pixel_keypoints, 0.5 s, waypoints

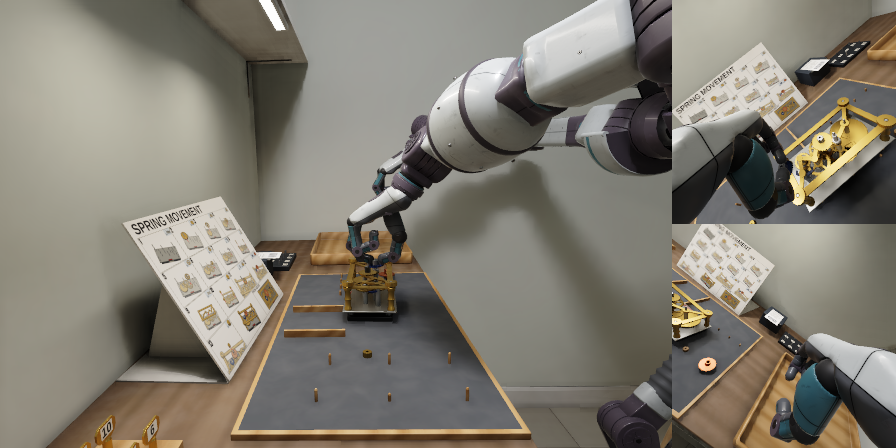R 188 -77 1322, 3 99 17, -100 4 -6, 19, tips 24 31 133, 25 86 135, 9 54 93. L 80 85 851, 4 99 16, 96 0 -27, 1, tips 24 -41 133, 28 -69 136, 9 -56 79. Base. Camera 357, -3 -99 -16

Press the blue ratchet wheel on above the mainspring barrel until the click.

R556407500564463500550463500t500500500i500500500m500500500 L529469630533544629527544625t501493498i501508495m500500500 B500500500
